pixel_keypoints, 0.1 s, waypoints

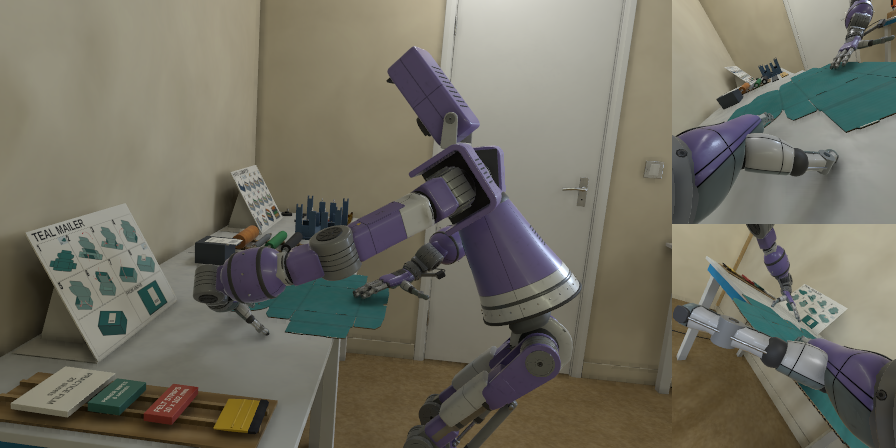R 144 259 1723, -34 94 2, -82 -29 -50, 96, tips 123 4 33, 27 144 97, 5 153 102, -17 145 98. L -230 270 1424, 15 92 36, -3 37 -93, 96, tips 78 -21 107, 27 -143 97, 5 -154 102, -17 -145 97. Base. Camera 1314, 6 -98 -19

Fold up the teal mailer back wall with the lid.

R560576501561638501532626501t500496498m500500500r500500500 L397598502403682501411643501t511497492i500500500m500500500r500500500 B500500500
